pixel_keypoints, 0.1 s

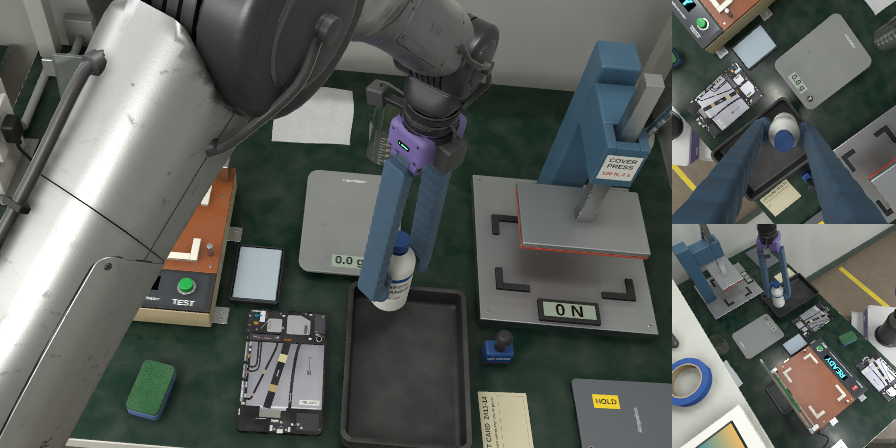R 87 65 1143, -7 61 79, 75 -49 44, 56. Camera 1103, 6 -59 -80

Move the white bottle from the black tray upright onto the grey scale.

R559445526533538528564504523
